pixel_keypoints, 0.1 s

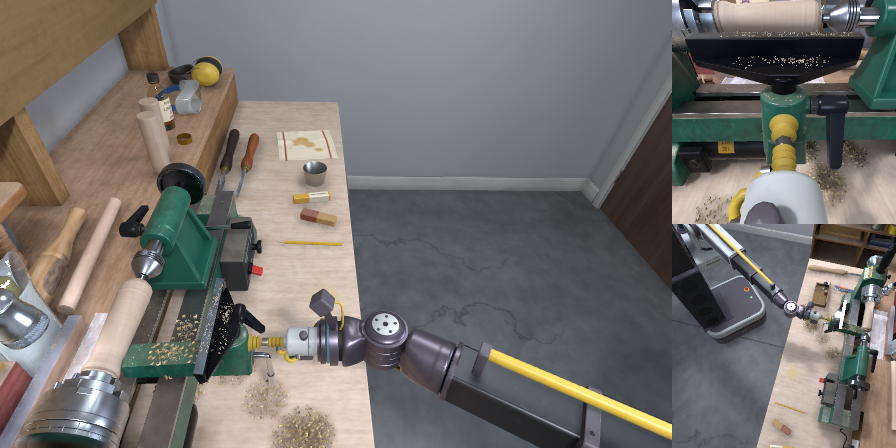R -124 171 565, -100 1 -3, -3 -82 58, 0. Camera 1538, 4 -75 -66

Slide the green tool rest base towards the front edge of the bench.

R502673500
